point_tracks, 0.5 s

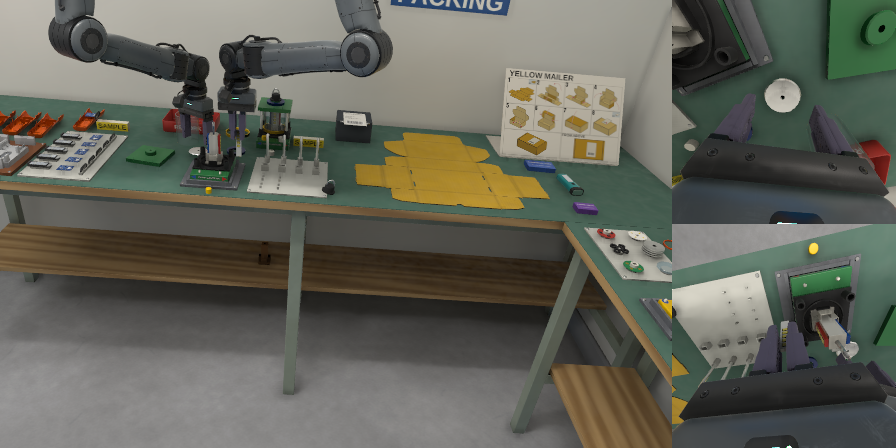R -267 -244 1459, -8 85 51, -100 -7 -5, 13. L -419 -265 1624, -9 85 51, -86 -32 39, 73. Base. Camera 1501, 9 -85 -51
0: (236.2, 89.8, 1.398)
1: (242.9, 133.6, 1.460)
2: (230.7, 132.7, 1.459)
10: (194.4, 96.6, 1.562)
11: (184.6, 131.4, 1.642)
12: (208.1, 139.4, 1.606)
base: (0.000, 0.000, 0.000)

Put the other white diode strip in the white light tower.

0: (207.6, 86.7, 1.375)
1: (212.9, 131.2, 1.437)
2: (205.4, 130.6, 1.436)
10: (194.3, 96.6, 1.562)
11: (184.5, 131.5, 1.641)
12: (208.0, 139.4, 1.605)
